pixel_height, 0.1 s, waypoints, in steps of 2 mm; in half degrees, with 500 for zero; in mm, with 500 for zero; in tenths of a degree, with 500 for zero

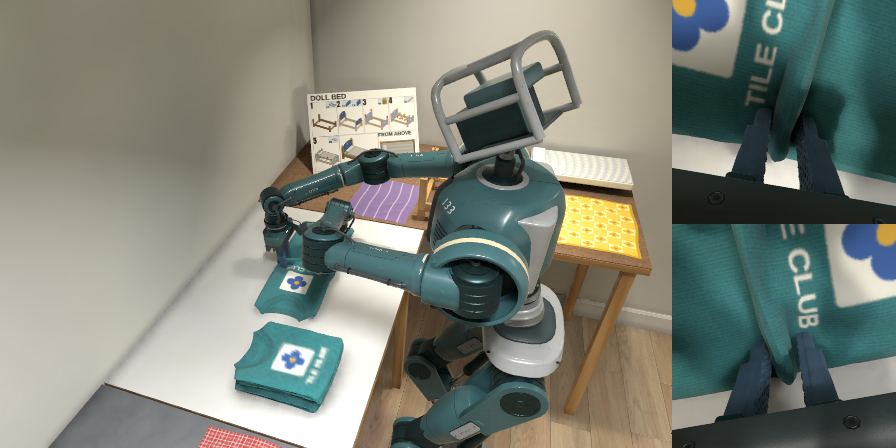R -177 936 1111, 9 100 -4, -28 -1 -96, 22. L -51 935 1076, -18 98 6, 26 -1 97, 21. Base. Camera 1732, -2 59 81, 100 3 0

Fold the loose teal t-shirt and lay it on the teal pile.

R285260396499500499493 L327267397501500500494 B500500500
